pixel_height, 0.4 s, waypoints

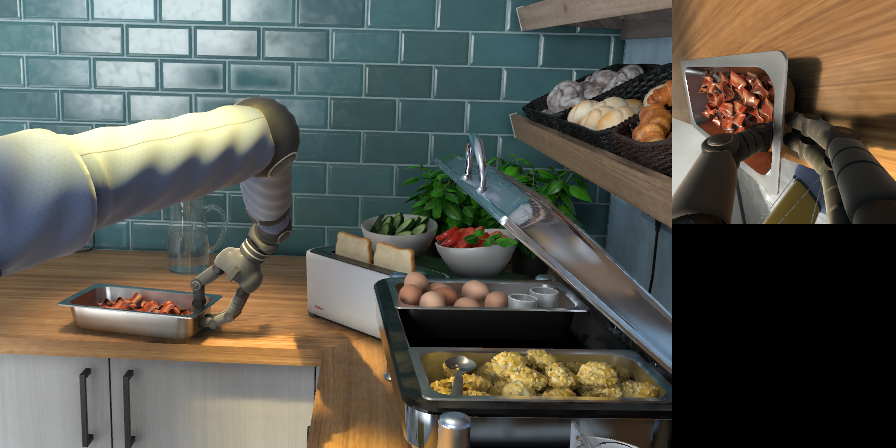R -275 569 1705, -58 80 14, 78 60 -19, 1, tips 0 -13 176, 15 10 177, -15 10 177. Camera 612, 1 21 98, 100 -2 0

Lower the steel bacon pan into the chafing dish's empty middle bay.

R204308055501500503499t500523488i500482491m500482491
